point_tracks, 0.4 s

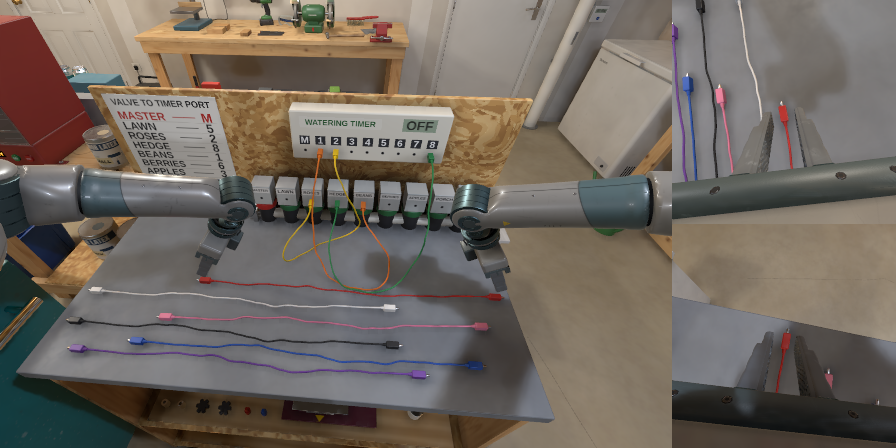R 383 132 720, 50 62 60, -2 70 -71, 30. L -322 102 754, -49 58 65, 12 -69 71, 30. Base. Head 4 44. Camera 671, 0 -72 -70
0: (486.3, 249.5, 0.648)
1: (492.7, 270.0, 0.738)
2: (500.3, 287.4, 0.703)
10: (217.0, 237.4, 0.676)
11: (209.4, 256.2, 0.772)
12: (200.8, 272.2, 0.736)
base: (0.000, 0.000, 0.000)
head: (0.069, 0.769)

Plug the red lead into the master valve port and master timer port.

0: (487.5, 254.0, 0.656)
1: (494.7, 274.9, 0.743)
2: (501.2, 292.3, 0.708)
10: (213.9, 240.8, 0.685)
11: (206.1, 259.6, 0.779)
12: (198.1, 275.8, 0.743)
head: (0.068, 0.769)
